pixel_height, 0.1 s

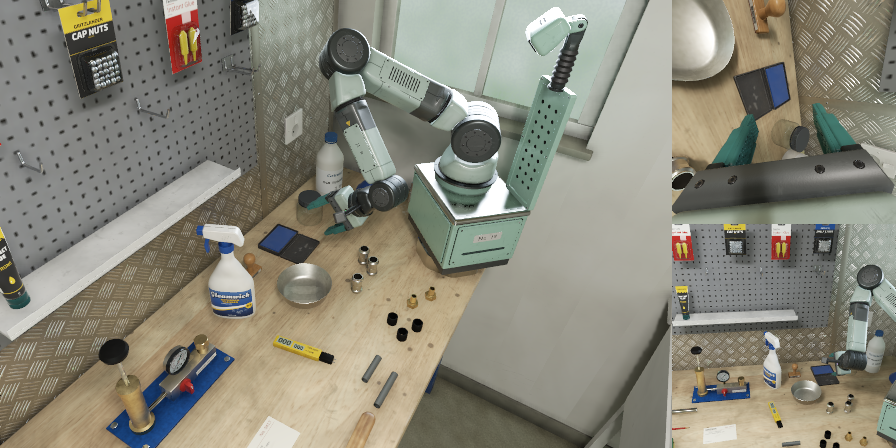R 0 789 985, -68 64 35, -57 -77 30, 72. Camera 940, 3 63 77, 100 -5 0

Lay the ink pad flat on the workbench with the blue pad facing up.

done
